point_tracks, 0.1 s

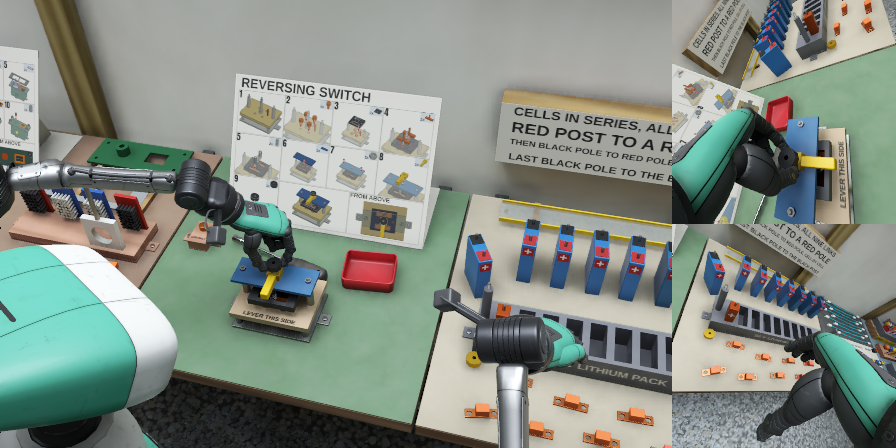R 262 206 1007, 5 72 69, 68 -53 50, 96, tips 15 -12 123, 21 106 124, 4 106 125, -13 107 122, -28 104 102. L -109 68 1305, 6 73 68, -97 21 -15, 11, tips 15 -28 124, 15 -64 126, 6 -44 72, -10 -40 64, -21 -40 57. Base. Camera 1926, -5 -72 -69
0: (540.9, 318.8, 0.925)
1: (504.0, 402.8, 0.978)
2: (551.5, 348.6, 1.037)
3: (0.015, -0.012, 0.123)
4: (0.021, 0.106, 0.124)
5: (0.004, 0.106, 0.125)
6: (-0.013, 0.107, 0.122)
7: (-0.028, 0.104, 0.102)
10: (264.8, 211.0, 1.223)
11: (264.3, 263.7, 1.302)
12: (281.8, 259.8, 1.307)
13: (0.015, -0.028, 0.124)
14: (0.015, -0.064, 0.126)
15: (0.006, -0.044, 0.072)
16: (-0.010, -0.040, 0.064)
17: (-0.021, -0.040, 0.057)
base: (0.000, 0.000, 0.000)

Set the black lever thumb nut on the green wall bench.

0: (541.0, 318.9, 0.925)
1: (504.2, 402.9, 0.978)
2: (551.6, 348.7, 1.037)
10: (265.1, 211.3, 1.223)
11: (268.0, 264.1, 1.302)
12: (278.4, 259.9, 1.308)
13: (0.016, -0.039, 0.122)
14: (0.017, -0.053, 0.123)
15: (0.006, -0.044, 0.069)
16: (-0.010, -0.040, 0.061)
17: (-0.021, -0.040, 0.056)
